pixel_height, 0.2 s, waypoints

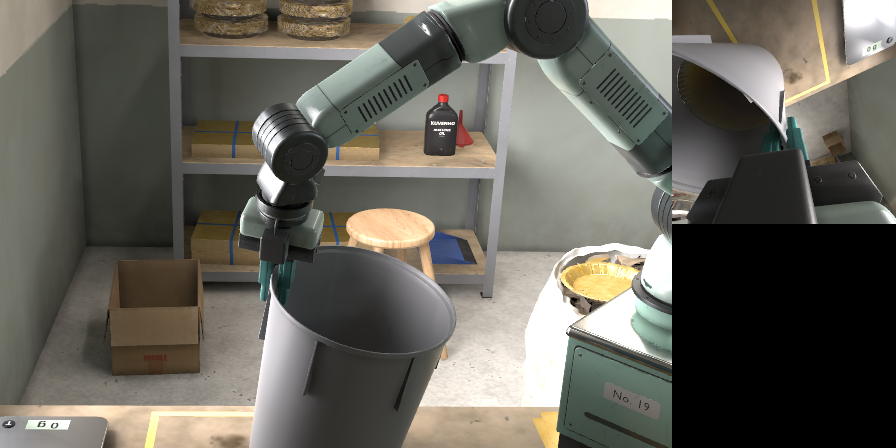R -57 590 1225, -7 97 24, -98 -12 17, 11. Camera 865, 1 38 93, 100 -4 0

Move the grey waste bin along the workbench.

R268299274501483499489
